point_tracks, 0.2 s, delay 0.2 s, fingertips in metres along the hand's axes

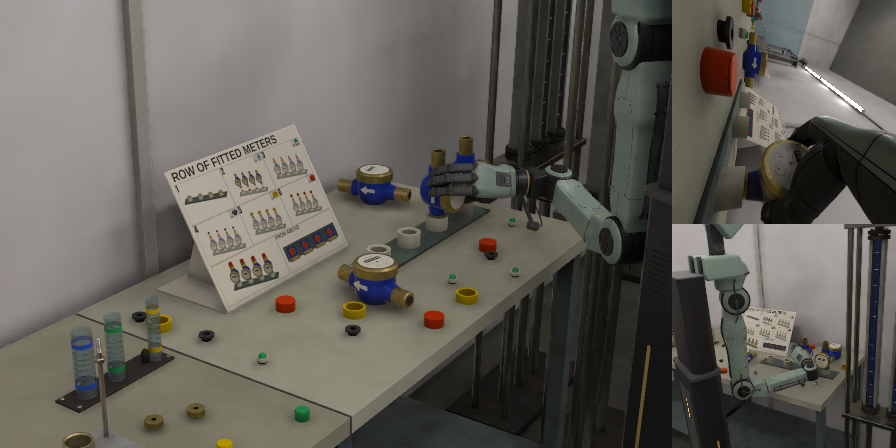R 249 -71 2484, -87 12 48, -49 -19 -85, 75, tips 20 9 149, 28 102 150, 6 104 150, -15 103 146. Base. Camera 941, 0 -93 -37
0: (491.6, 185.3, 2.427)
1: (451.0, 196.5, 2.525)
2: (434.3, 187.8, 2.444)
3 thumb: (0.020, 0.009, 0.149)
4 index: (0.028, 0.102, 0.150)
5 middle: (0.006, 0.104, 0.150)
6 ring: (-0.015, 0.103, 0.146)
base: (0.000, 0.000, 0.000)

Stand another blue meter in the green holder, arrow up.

0: (492.2, 185.2, 2.427)
1: (451.8, 196.5, 2.526)
2: (434.6, 187.2, 2.442)
3 thumb: (0.020, 0.007, 0.148)
4 index: (0.028, 0.104, 0.150)
5 middle: (0.006, 0.106, 0.150)
6 ring: (-0.015, 0.105, 0.145)
base: (0.000, 0.000, 0.001)
